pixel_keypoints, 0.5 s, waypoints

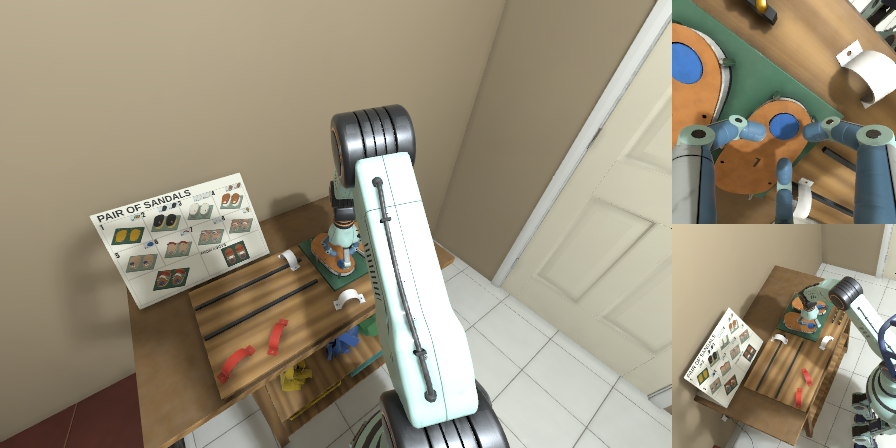R 23 111 890, 1 76 65, -78 41 -48, 44, tips 0 -30 133, 26 15 132, -26 15 132. Base. Camera 737, 0 -76 -65

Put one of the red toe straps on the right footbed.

R507503491514538494498553488t500498502i502501502m498501502 B500500500
